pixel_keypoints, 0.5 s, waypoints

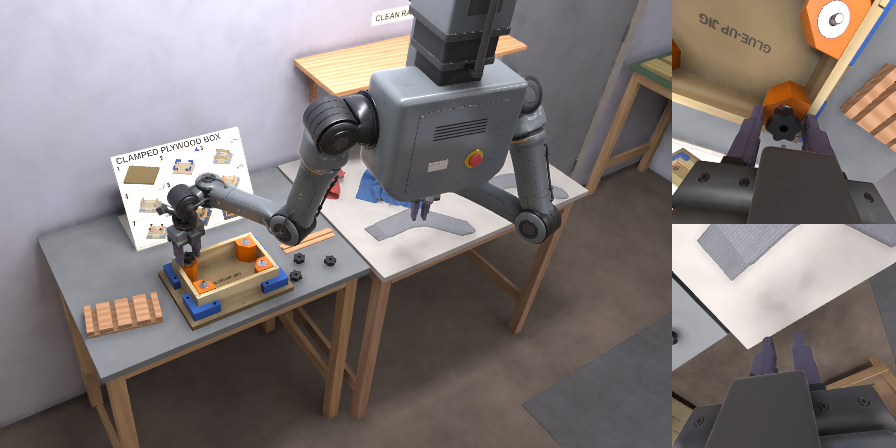R 258 -27 2018, -9 76 64, 98 -6 20, 22. L -429 94 1876, -9 76 64, -68 42 -59, 47. Base. Camera 1420, 8 -76 -64

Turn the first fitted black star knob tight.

R588440500 L350500500350550507355544493 B500500500
